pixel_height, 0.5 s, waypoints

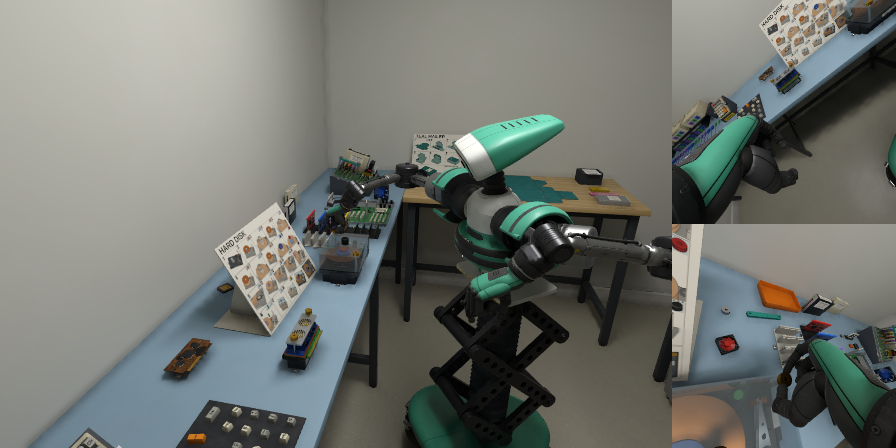R -17 653 1549, 0 100 0, -63 0 77, 8, tips 17 31 107, 18 62 108, 6 45 63, -10 43 56, -22 42 51. L 308 538 785, 1 100 1, 97 -1 -25, 21, tips 15 -22 125, 15 -72 126, 7 -43 74, -10 -40 66, -21 -39 60. Base. Camera 762, -1 37 93, 100 2 0

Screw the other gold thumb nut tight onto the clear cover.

R335233109501572499492t502503498i501495498m500500500r501499500l500500500 L483318224500500500501t500500500i500500500m500500500r500500500l500500500 B500500500
